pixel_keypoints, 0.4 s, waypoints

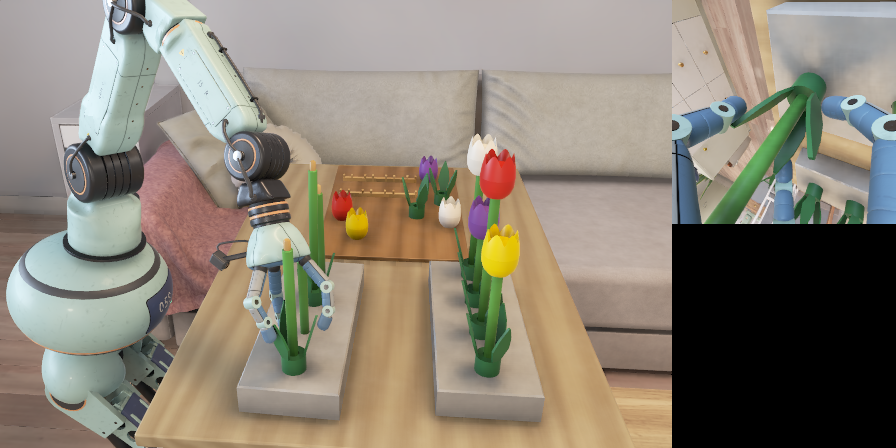R -63 147 919, 20 98 -4, 64 -10 76, 73, tips 0 -45 146, 39 23 146, -39 22 147. Base. Camera 665, -1 -89 -45

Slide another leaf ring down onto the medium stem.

R438514495428647491478625500t500493500i506503500m494504499 B500500500
